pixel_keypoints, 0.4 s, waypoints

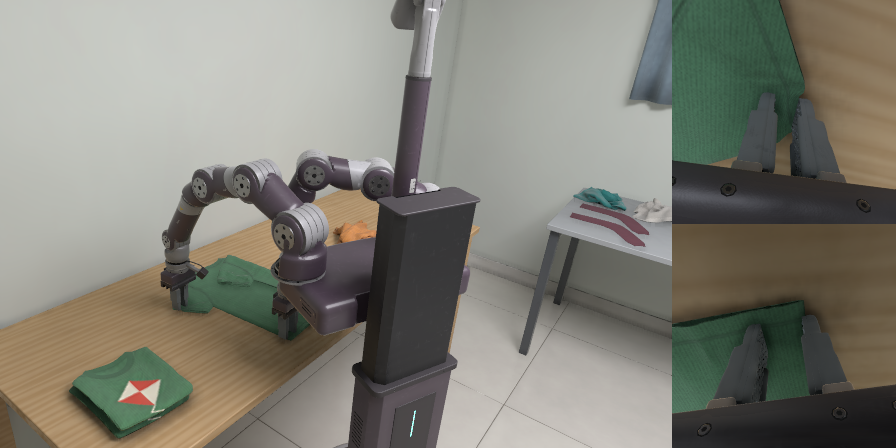R -140 309 1508, -7 91 41, -52 31 -79, 31. L -478 244 1596, -7 91 41, -53 31 -79, 17. Base. Camera 920, 7 -91 -41

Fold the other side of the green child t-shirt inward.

R455604505457651502448662507 L344566505343620507350614502 B500500500
